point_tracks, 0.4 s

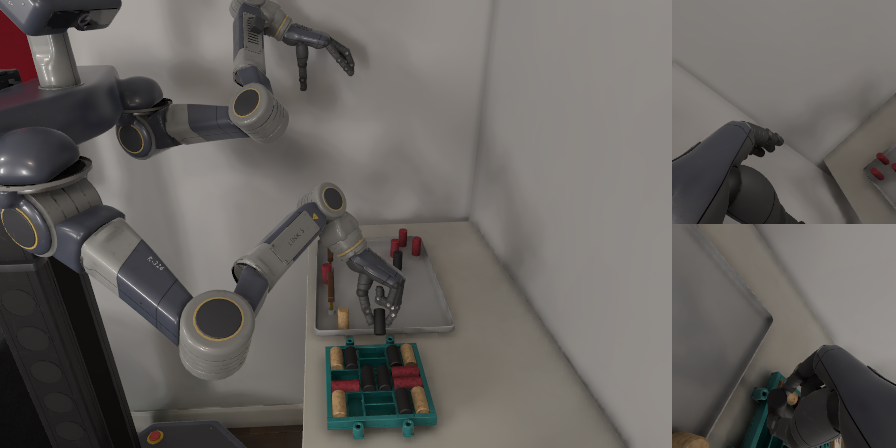R 82 174 856, -3 99 16, 100 3 -1, 9, tips 15 30 124, 15 62 125, 6 45 65, -10 42 58, -22 41 52. L -23 -344 1093, 33 80 51, -94 25 22, 96, tips 15 12 123, 21 -106 124, 4 -106 125, -13 -107 122, -28 -104 102. Base. Camera 1471, -2 -89 -45
0: (382.4, 253.6, 0.836)
1: (371.6, 316.7, 0.856)
2: (387.0, 317.3, 0.855)
3: (0.015, 0.030, 0.124)
4: (0.015, 0.062, 0.125)
5: (0.006, 0.045, 0.065)
6: (-0.010, 0.042, 0.058)
7: (-0.022, 0.041, 0.052)
10: (307.3, 25.8, 1.032)
11: (302.6, 85.0, 1.106)
12: (348.8, 69.4, 1.081)
13: (0.015, 0.012, 0.123)
14: (0.021, -0.106, 0.124)
15: (0.004, -0.106, 0.125)
16: (-0.013, -0.107, 0.122)
17: (-0.028, -0.104, 0.102)
base: (0.000, 0.000, 0.000)

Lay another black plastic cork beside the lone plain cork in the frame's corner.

0: (365.6, 287.1, 0.799)
1: (356.7, 359.2, 0.763)
2: (368.7, 359.9, 0.764)
3: (0.015, 0.038, 0.123)
4: (0.016, 0.055, 0.124)
6: (-0.010, 0.042, 0.057)
7: (-0.021, 0.041, 0.053)
10: (307.2, 25.8, 1.032)
11: (302.6, 85.0, 1.105)
12: (348.8, 69.4, 1.080)
base: (0.000, 0.000, 0.001)
